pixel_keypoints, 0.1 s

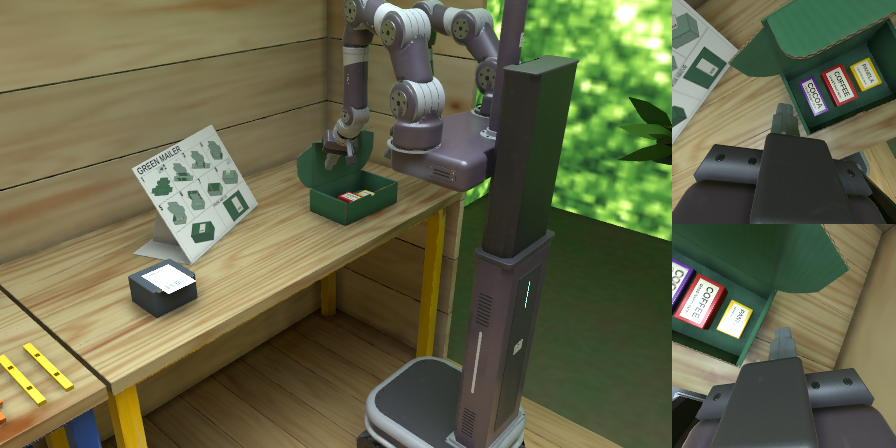R 180 -238 2007, -47 57 68, 15 -70 69, 0. L -21 -181 1780, -33 53 78, 94 14 30, 0. Base. Camera 826, 1 -90 -45

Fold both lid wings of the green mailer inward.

R572350507551389505550378508 L496374492487413493479407494 B500500500
